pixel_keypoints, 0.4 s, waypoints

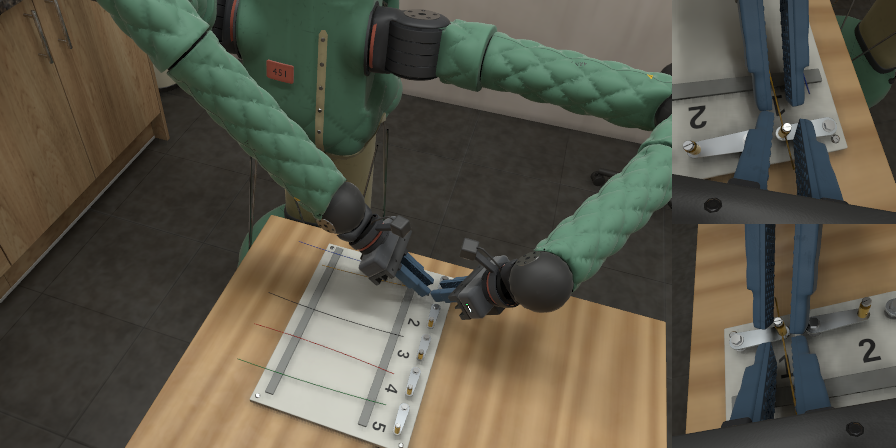R 153 105 1080, 71 64 28, -34 67 -66, 14. L 185 115 1067, -53 15 83, 67 -53 52, 18. Base. Camera 1679, 1 -70 -71

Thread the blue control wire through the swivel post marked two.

R527507500577562500573582500 L674587483621590479611612476 B500500500
